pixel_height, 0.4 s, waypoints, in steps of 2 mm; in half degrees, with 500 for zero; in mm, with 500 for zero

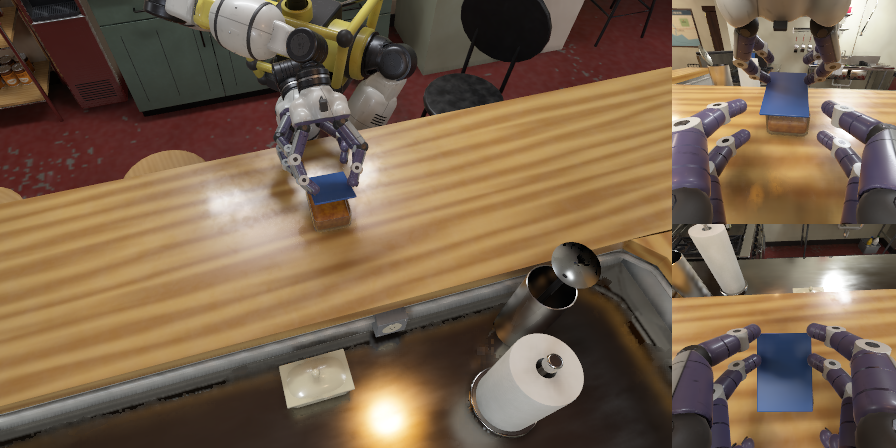R -13 928 745, 18 64 -75, -97 0 -23, 75, tips 29 -50 234, 29 50 235, -29 55 235, -29 -55 235. L -53 1000 893, 31 12 -94, -95 0 -31, 124, tips 30 75 235, 29 -75 235, -29 -75 235, -29 74 234. Camera 2152, 0 83 55, 100 0 0

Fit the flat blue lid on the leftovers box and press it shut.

R329188602500501500501t500500500i500500500m500469492r500530492 L318159573500501500501t500500500i500500500m500500500r500501500
